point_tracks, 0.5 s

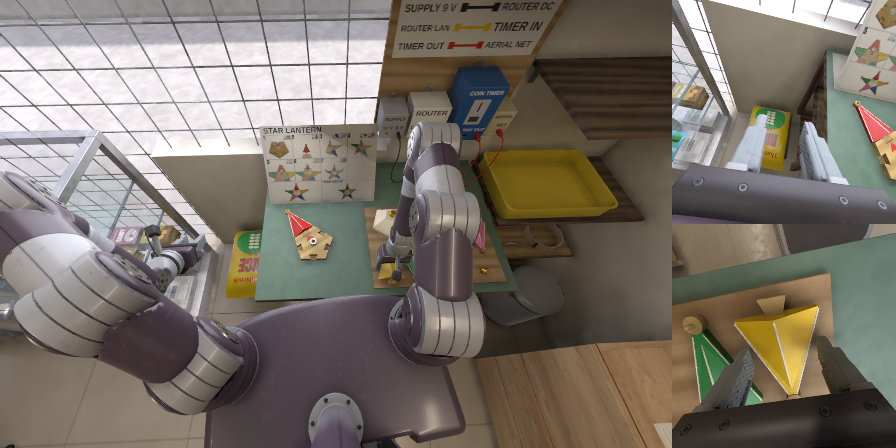R 186 142 913, 0 51 86, -100 4 -2, 74. L -417 48 770, -5 -36 93, 100 -6 3, 40. Base. Camera 890, 0 -50 -86
0: (395.6, 249.2, 0.809)
1: (402.2, 263.3, 0.914)
2: (375.3, 264.4, 0.911)
10: (170.9, 259.5, 0.658)
11: (202.8, 238.7, 0.771)
12: (182.1, 240.1, 0.769)
base: (0.000, 0.000, 0.000)

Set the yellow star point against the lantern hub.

0: (395.1, 250.4, 0.815)
1: (401.7, 264.2, 0.919)
2: (374.9, 265.4, 0.917)
10: (170.9, 259.5, 0.658)
11: (202.9, 238.7, 0.771)
12: (182.1, 240.1, 0.769)
